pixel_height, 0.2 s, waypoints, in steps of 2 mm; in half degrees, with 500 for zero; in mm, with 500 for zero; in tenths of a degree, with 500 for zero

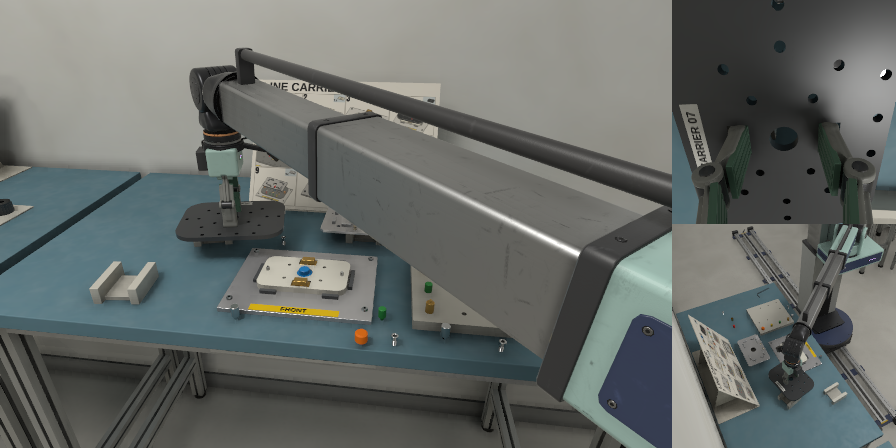R -196 355 730, 0 100 0, 7 0 -100, 49. Base. Camera 1279, 0 46 89, 100 0 0

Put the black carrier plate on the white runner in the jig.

R274230463500515500490 B500500500
